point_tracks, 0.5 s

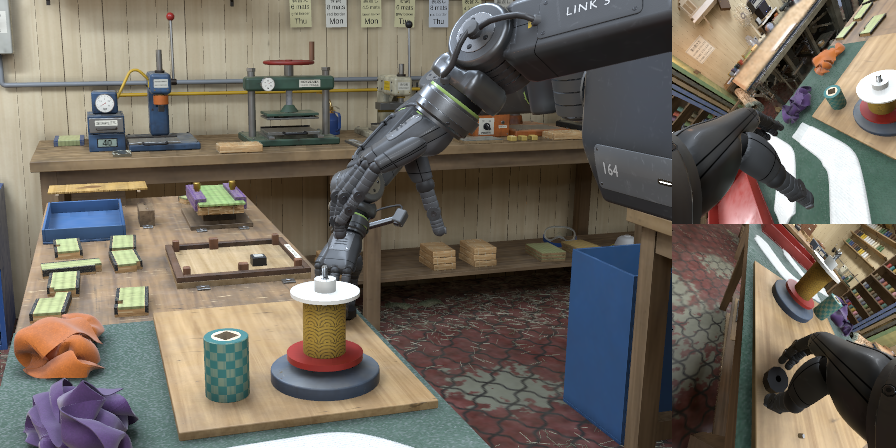R 16 130 1343, 0 97 23, -32 21 -92, 43, tips 13 12 105, 19 68 105, 5 68 105, -8 34 56, -18 33 50. L 55 2 857, 0 97 22, 100 0 -2, 81, tips 13 10 103, 18 -89 104, 3 -90 105, -11 -90 102, -24 -88 86. Base. Camera 459, 0 -97 -22
0: (345.3, 231.6, 1.316)
1: (350.9, 299.0, 1.372)
2: (338.7, 311.0, 1.313)
3: (0.013, 0.012, 0.105)
4: (0.019, 0.068, 0.105)
5: (0.005, 0.068, 0.105)
6: (-0.008, 0.034, 0.056)
7: (-0.018, 0.033, 0.050)
10: (390.6, 106.4, 0.830)
11: (438.6, 225.5, 0.855)
12: (339.5, 225.0, 0.858)
13: (0.013, 0.010, 0.103)
14: (0.018, -0.089, 0.104)
15: (0.003, -0.090, 0.105)
16: (-0.011, -0.090, 0.102)
17: (-0.024, -0.088, 0.086)
base: (0.000, 0.000, 0.000)

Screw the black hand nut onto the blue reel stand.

0: (345.4, 235.7, 1.317)
1: (349.6, 304.2, 1.367)
2: (340.2, 313.6, 1.322)
3: (0.013, 0.019, 0.105)
4: (0.019, 0.060, 0.105)
5: (0.005, 0.059, 0.105)
6: (-0.009, 0.034, 0.056)
10: (391.0, 106.3, 0.830)
11: (438.9, 225.4, 0.855)
12: (339.7, 224.8, 0.858)
